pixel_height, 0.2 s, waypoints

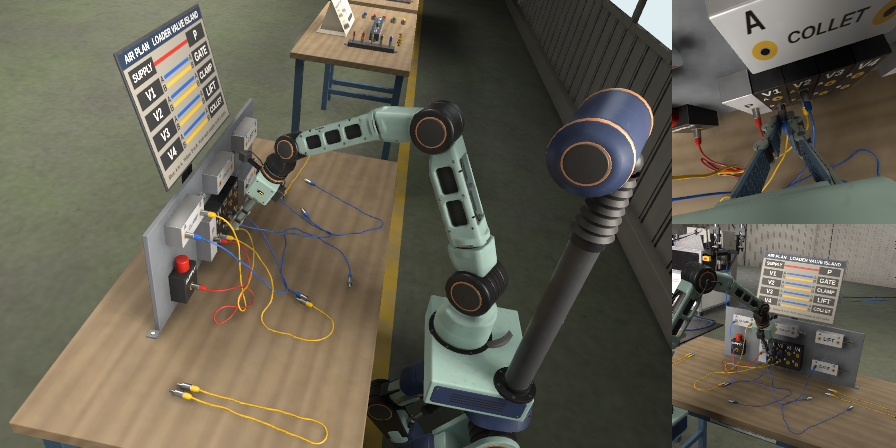R -174 820 1106, -48 87 10, 18 -1 98, 12. Base. Camera 955, 6 59 81, 99 -11 0

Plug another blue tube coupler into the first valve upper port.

R234218135500501500488 B500500500
